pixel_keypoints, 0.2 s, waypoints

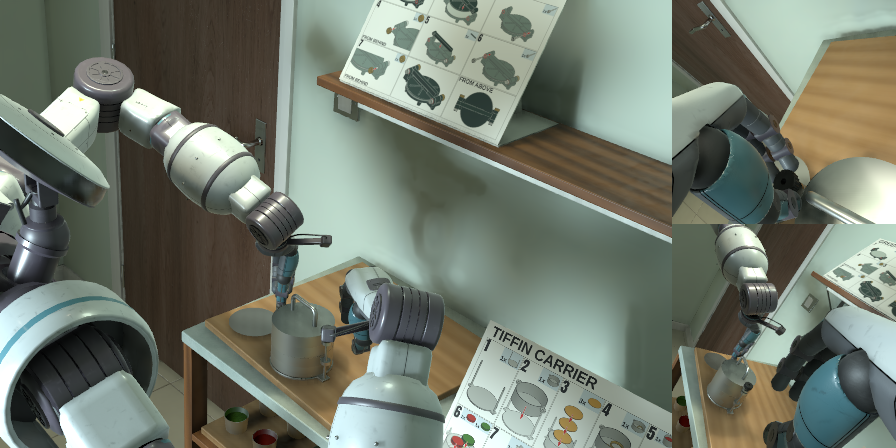R 33 163 1523, -12 60 79, -10 -80 59, 33, tips 22 31 153, 34 84 154, 9 85 154. L -111 137 2024, -7 88 46, 2 47 -88, 18, tips 21 -39 153, 34 -77 154, 9 -77 154. Base. Camera 2075, 7 -88 -47

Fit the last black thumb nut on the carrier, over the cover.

R532592500522679499518631501t500500500i500500500m499500500 L448523501444604504447595498t501490497i499506498m500504498 B501501500
